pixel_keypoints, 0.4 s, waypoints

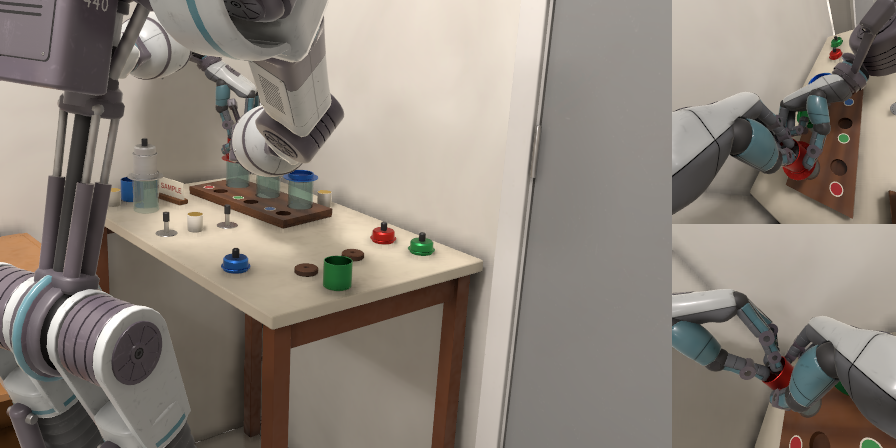R -233 -186 2106, -59 11 80, 78 -15 60, 31, tips 22 21 154, 23 88 155, 9 56 79. L -242 -227 2097, -5 95 30, -100 -6 5, 0, tips 26 -48 153, 34 -70 155, 9 -66 153. Base. Camera 581, 4 -95 -30

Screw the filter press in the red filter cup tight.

R430373500398388502410386498t499514498i502486497m500500500 L400286499395359499406360499t500501500i500500499m500499500 B500500500
